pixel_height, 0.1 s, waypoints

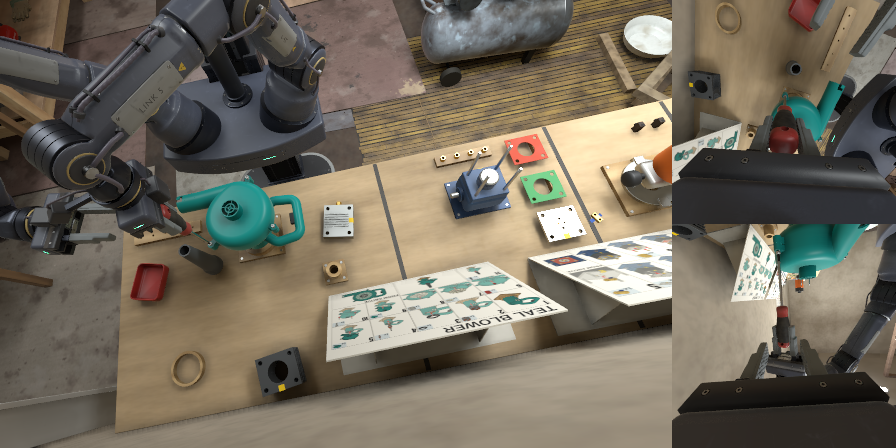R -489 552 221, 100 7 0, -1 1 100, 45. L -362 545 220, 0 100 0, -39 0 92, 31. Base. Camera 888, -10 93 34, 99 10 0

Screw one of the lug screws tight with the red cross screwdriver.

R109222336500500501500 L170219342500558500469 B500500500
